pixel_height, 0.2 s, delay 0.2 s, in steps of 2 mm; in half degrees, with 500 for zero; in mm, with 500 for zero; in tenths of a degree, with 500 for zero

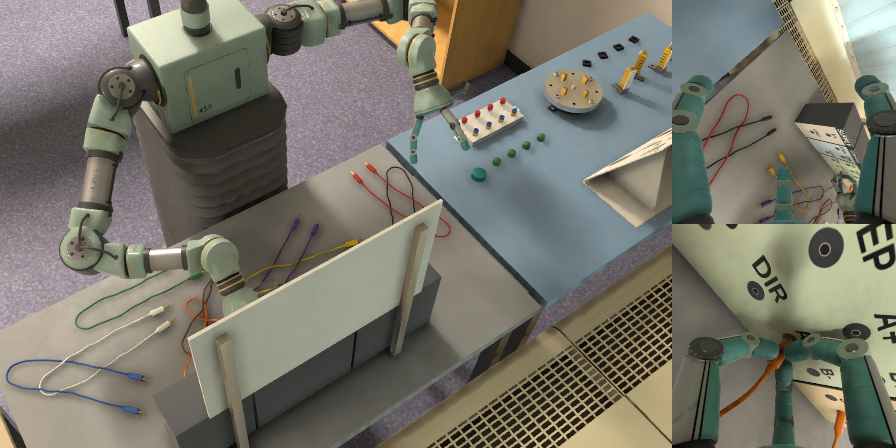R -106 1406 726, 46 55 -70, -58 -41 -70, 9, tips 0 -14 132, 8 4 132, -12 7 132. L 305 1218 1173, 34 67 -65, 33 -74 -59, 142, tips 0 82 147, 71 -41 147, -71 -41 147. Base. Camera 2317, 3 79 61, 100 -3 0

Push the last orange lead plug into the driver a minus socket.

R266354457490500494491t499512491i495496496m515486486 L446147550 B500500500
